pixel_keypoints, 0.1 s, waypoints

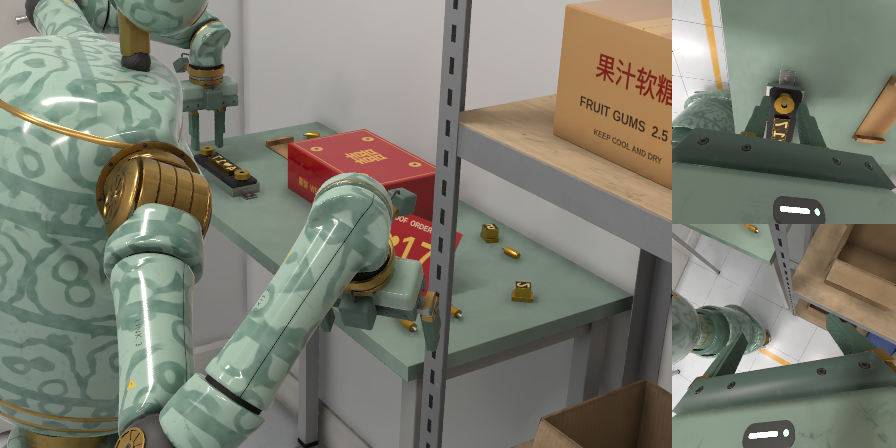R 47 115 1230, 16 57 81, 94 15 -29, 110. L -247 -157 2147, -3 92 40, 89 -15 42, 37. Base. Camera 1581, 2 -91 -40

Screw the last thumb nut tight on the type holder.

R526569499486639500599671500 L370286500381371505361382496 B500500500
